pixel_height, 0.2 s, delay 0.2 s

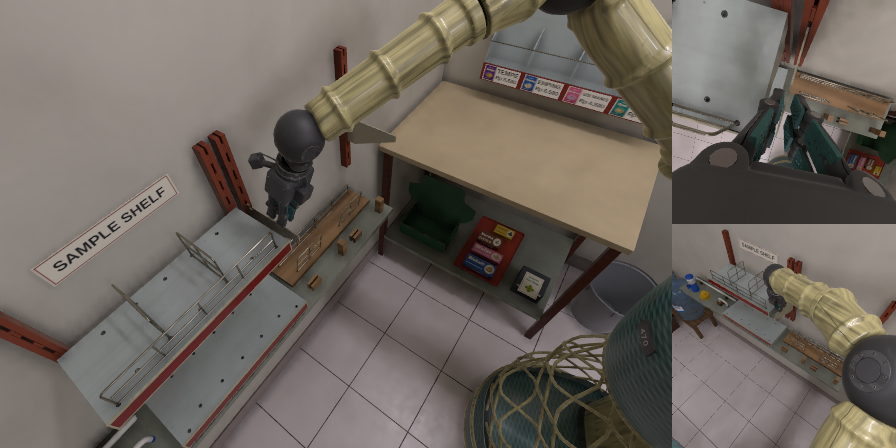R -158 581 494, -32 94 9, 59 13 80, 12. Base. Camera 951, -5 79 62, 100 6 0

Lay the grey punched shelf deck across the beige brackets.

R300224371465501511500 B500500500
